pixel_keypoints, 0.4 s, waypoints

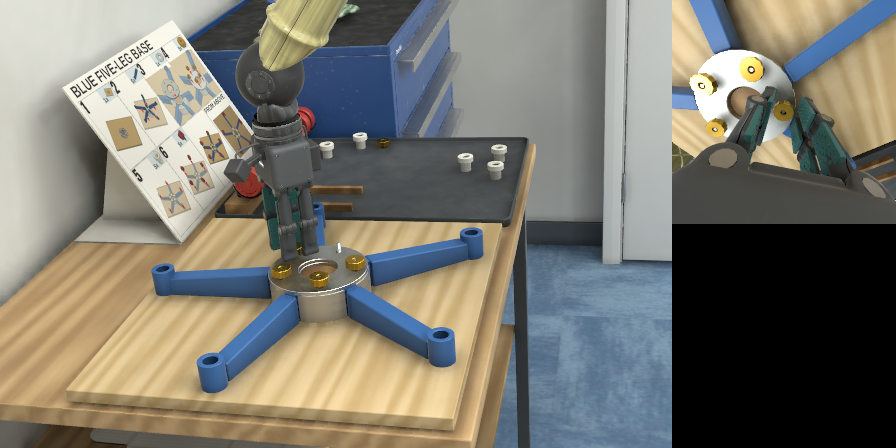R -58 20 1324, 11 90 42, -41 -35 84, 31. Base. Camera 657, -10 -90 -42

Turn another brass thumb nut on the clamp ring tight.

R444396502473518514437518489 B500500500
